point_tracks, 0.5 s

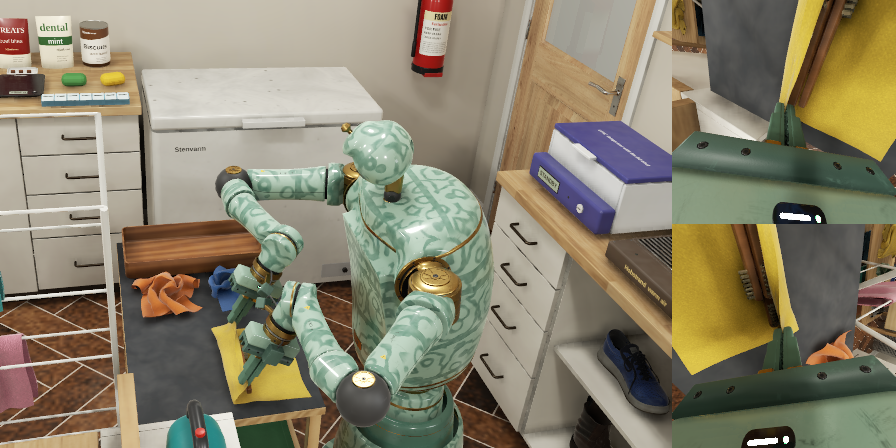R -230 212 1750, -54 79 28, -79 -36 -50, 2. L -185 317 1589, -54 78 31, 80 36 49, 2. Base. Camera 1132, 8 -86 -50
0: (260.9, 275.9, 1.716)
1: (237.7, 318.2, 1.755)
2: (229.5, 315.4, 1.745)
10: (275.0, 333.9, 1.552)
11: (249.5, 378.5, 1.594)
12: (240.2, 375.6, 1.584)
base: (0.000, 0.000, 0.000)

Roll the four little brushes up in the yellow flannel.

0: (270.1, 281.8, 1.732)
1: (242.7, 322.2, 1.767)
2: (234.7, 318.5, 1.755)
10: (284.1, 338.3, 1.563)
11: (254.3, 381.6, 1.600)
12: (245.3, 378.0, 1.588)
